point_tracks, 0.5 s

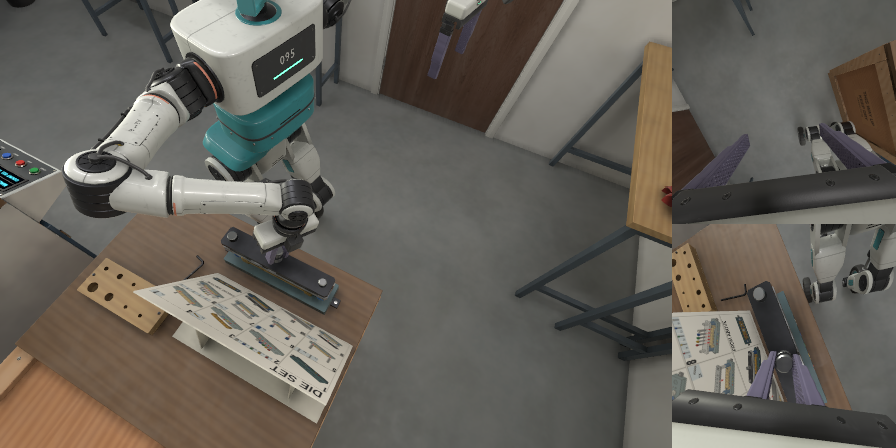R -143 76 826, -28 46 84, 82 -35 46, 29. L 294 -433 890, -4 48 88, -64 66 -38, 128. Base. Camera 910, 4 -48 -88
0: (283.7, 232.6, 0.725)
1: (267.3, 257.9, 0.815)
2: (285.2, 250.1, 0.837)
10: (463.3, 12.1, 0.784)
11: (431.5, 72.5, 0.861)
12: (460.5, 45.9, 0.918)
base: (0.000, 0.000, 0.000)

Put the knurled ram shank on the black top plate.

0: (272.2, 239.2, 0.717)
1: (271.3, 257.2, 0.825)
2: (278.6, 253.3, 0.831)
